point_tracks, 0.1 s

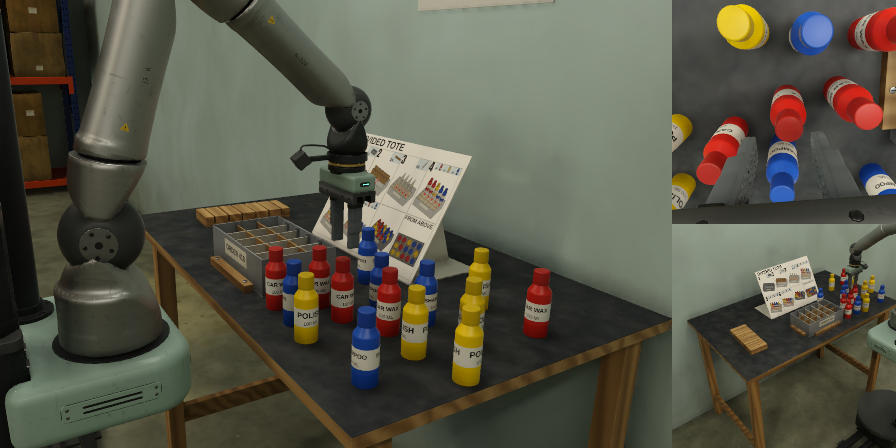R 16 23 1055, -2 96 28, -52 -25 82, 42. Base. Camera 482, 1 -96 -28
0: (345.8, 169.3, 1.021)
1: (353.8, 241.1, 1.029)
2: (335.0, 231.7, 1.080)
base: (0.000, 0.000, 0.000)

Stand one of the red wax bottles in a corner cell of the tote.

0: (344.6, 174.4, 1.027)
1: (352.5, 245.8, 1.035)
2: (333.9, 236.2, 1.086)
